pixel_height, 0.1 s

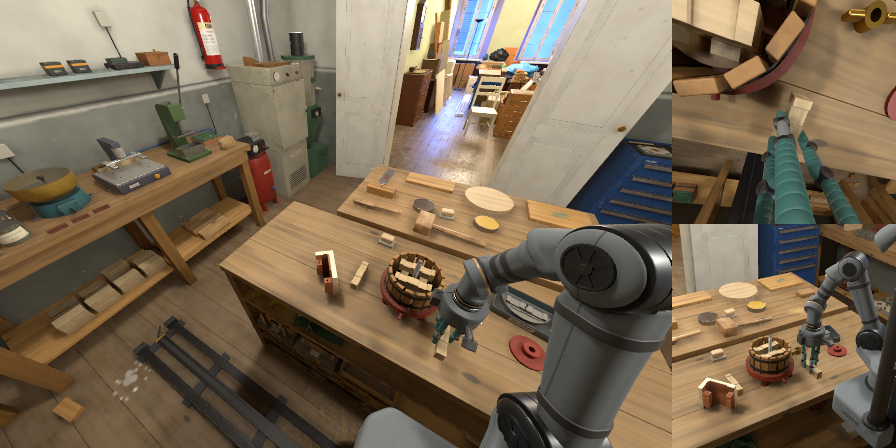R 315 689 288, 1 100 1, 85 -1 53, 38. Base. Camera 761, 0 66 75, 100 0 0

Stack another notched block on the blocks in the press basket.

R446326122500500501491 B500500500
